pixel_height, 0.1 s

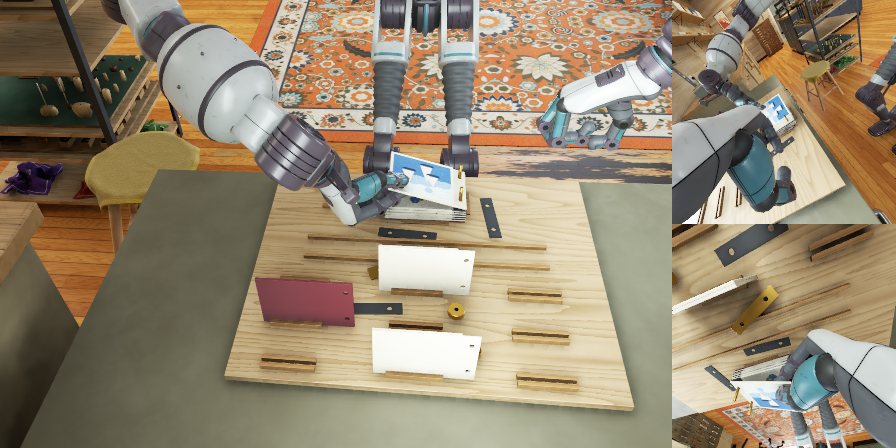R 66 689 790, 81 23 54, -30 95 6, 0, tips 21 48 153, 30 68 154, 6 69 154. L 360 634 800, 0 100 0, 99 0 -12, 14, tips 24 -34 133, 26 -82 135, 9 -54 93. Base. Camera 772, -4 70 71, 100 5 0

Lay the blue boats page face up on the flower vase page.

R396185082501500500501t500513496i499491496m500495498 L576148138500500500501t500500500m500500500 B500500500
